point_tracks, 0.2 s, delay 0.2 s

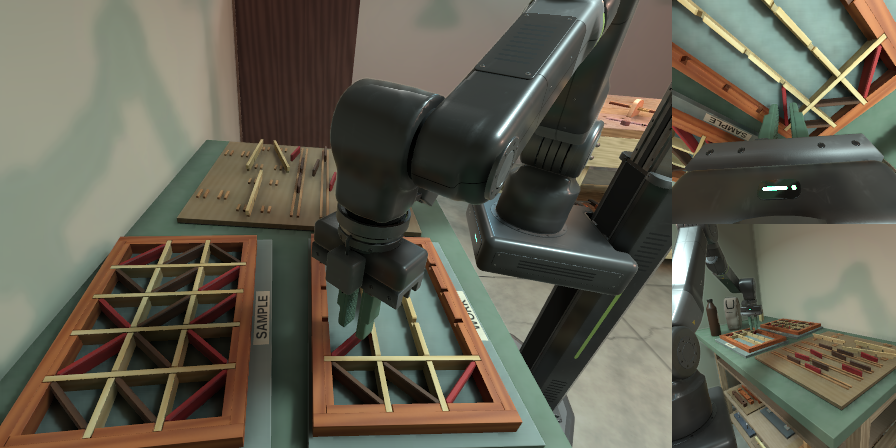R 23 112 416, -8 85 53, 75 40 -53, 16. Camera 368, 8 -84 -53
0: (368.7, 233.9, 0.352)
1: (343.2, 311.2, 0.425)
2: (367.0, 327.9, 0.406)

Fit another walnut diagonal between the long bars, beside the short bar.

0: (375.5, 184.0, 0.410)
1: (351.2, 260.3, 0.481)
2: (374.4, 271.2, 0.466)
